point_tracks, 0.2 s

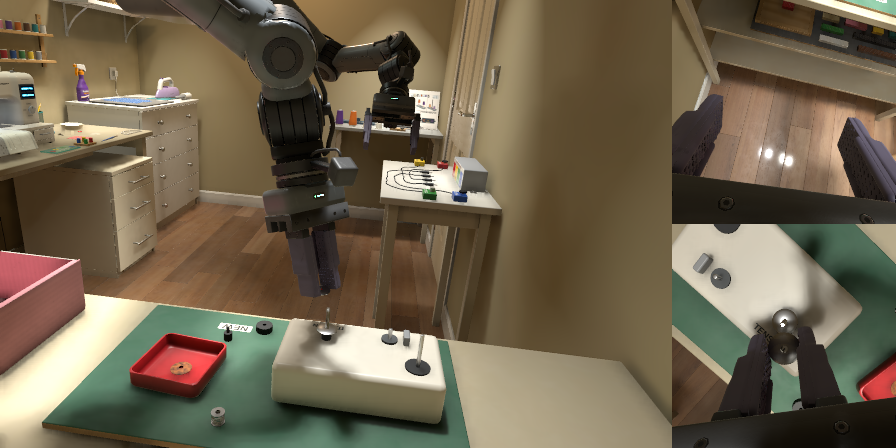R -20 73 565, 16 98 11, -70 19 -69, 24. L 120 -176 1007, -12 90 -42, -99 -12 3, 94. Base. Camera 1190, 7 -94 -33
0: (302.5, 186.0, 0.552)
1: (331.0, 276.7, 0.580)
2: (305.4, 286.7, 0.550)
10: (392.6, 100.9, 1.057)
11: (363.4, 140.7, 1.009)
12: (414.7, 146.5, 1.005)
base: (0.000, 0.000, 0.000)

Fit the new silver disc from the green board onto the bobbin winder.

0: (307.3, 192.9, 0.547)
1: (334.7, 284.5, 0.574)
2: (311.3, 294.0, 0.546)
